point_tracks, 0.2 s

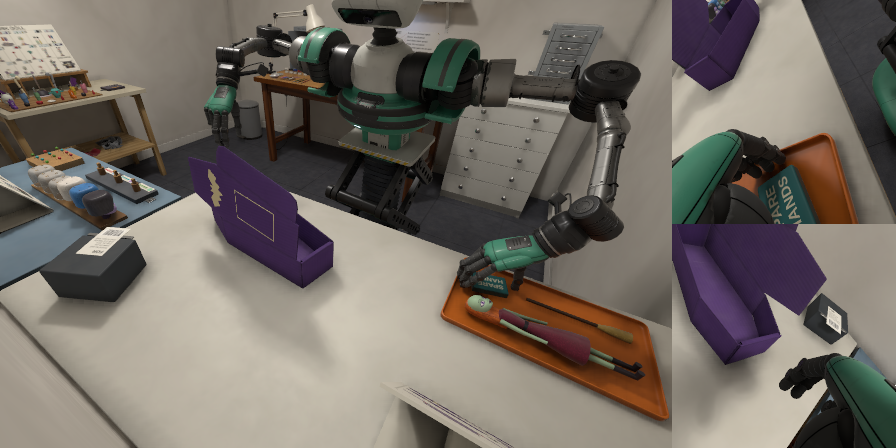R -309 -258 896, -2 81 59, -18 58 -80, 80, tips 16 0 125, 24 94 125, 7 95 125, -10 40 66, -22 39 59. L 329 121 651, -2 80 60, 96 18 -20, 90, tips 15 5 124, 21 -99 126, 4 -99 125, -13 -100 122, -28 -100 105. Base. Camera 1272, 3 -81 -59
0: (222.4, 92.9, 0.825)
1: (237.8, 130.3, 0.936)
2: (222.5, 142.1, 0.856)
3: (0.016, 0.000, 0.125)
4: (0.024, 0.094, 0.125)
5: (0.007, 0.095, 0.125)
6: (-0.010, 0.040, 0.066)
7: (-0.022, 0.039, 0.059)
10: (508.3, 235.6, 0.580)
11: (515.6, 284.7, 0.640)
12: (461.2, 273.6, 0.663)
13: (0.015, 0.005, 0.124)
14: (0.021, -0.099, 0.126)
15: (0.004, -0.099, 0.125)
16: (-0.013, -0.100, 0.122)
17: (-0.028, -0.100, 0.105)
base: (0.000, 0.000, 0.000)

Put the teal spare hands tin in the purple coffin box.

0: (222.3, 92.9, 0.825)
1: (237.8, 130.3, 0.936)
2: (222.5, 142.1, 0.856)
3: (0.015, 0.000, 0.125)
5: (0.006, 0.094, 0.125)
6: (-0.010, 0.040, 0.067)
7: (-0.021, 0.039, 0.060)
10: (507.8, 236.1, 0.581)
11: (513.0, 284.4, 0.642)
12: (463.4, 274.5, 0.663)
13: (0.015, -0.002, 0.125)
14: (0.021, -0.095, 0.126)
15: (0.004, -0.093, 0.126)
16: (-0.013, -0.096, 0.122)
17: (-0.028, -0.096, 0.107)
